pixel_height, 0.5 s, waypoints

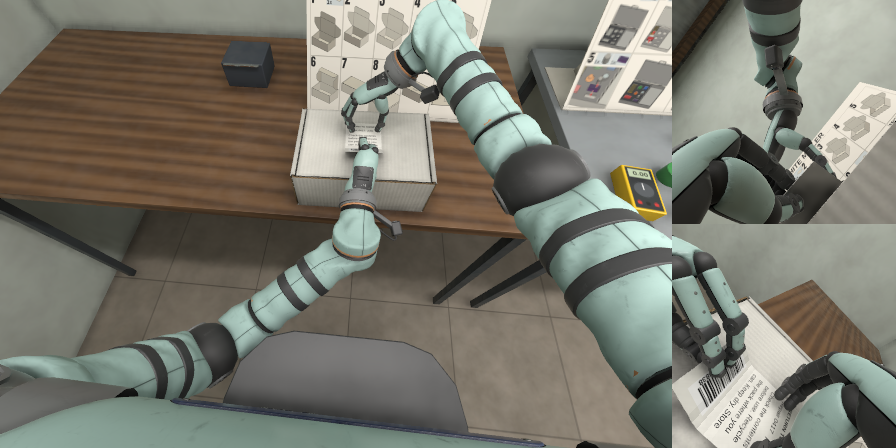R 56 437 467, -1 100 -5, -100 0 8, 40, tips 13 13 105, 18 66 106, 4 66 106. L 54 434 397, 4 47 88, -9 88 -46, 0, tips 12 -34 103, 17 -42 105, 3 -42 105. Base. Head 6 54. Camera 568, -1 88 47, 100 1 0

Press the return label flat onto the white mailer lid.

R364129124503500500499t500499499i500499500m500500500 L365150134500500500500t500492497i500506497m500503499 B500500500
